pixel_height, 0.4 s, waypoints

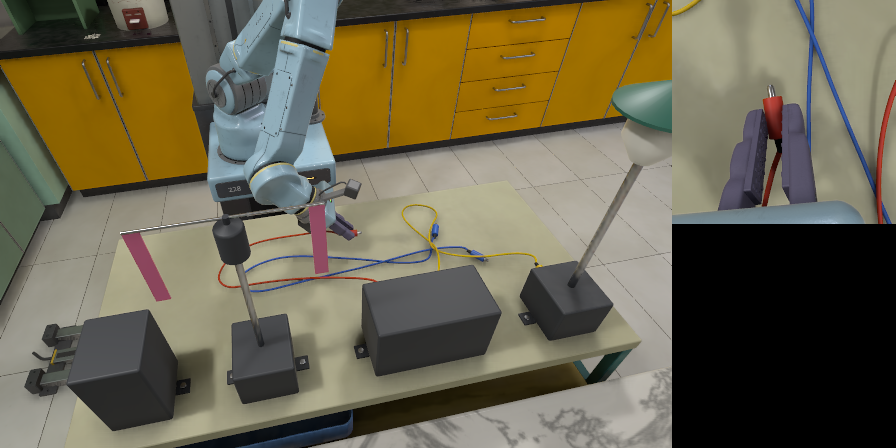R 5 571 592, 67 74 3, 6 -1 -100, 12. Base. Camera 631, -2 68 73, 100 3 0

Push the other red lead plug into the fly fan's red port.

R318241085500551499488
